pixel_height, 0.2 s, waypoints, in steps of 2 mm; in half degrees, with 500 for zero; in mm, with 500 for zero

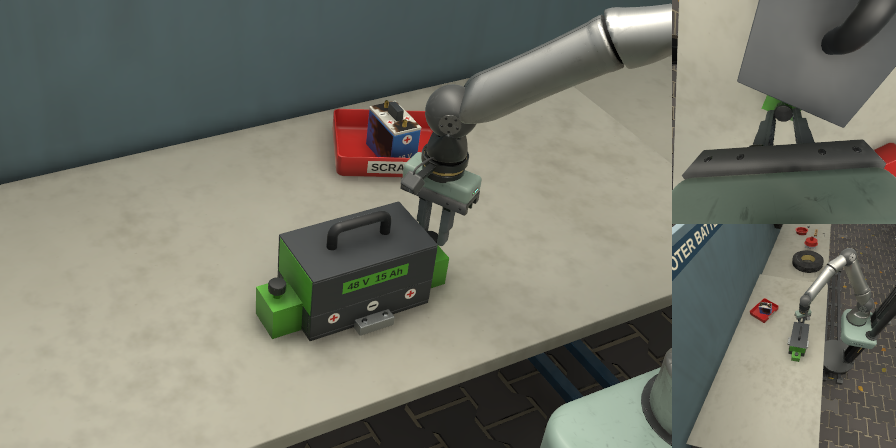R 216 992 1222, 0 100 0, -84 0 54, 24. Camera 1918, 4 63 78, 100 -6 0

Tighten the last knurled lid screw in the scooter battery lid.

R434233463500558500494
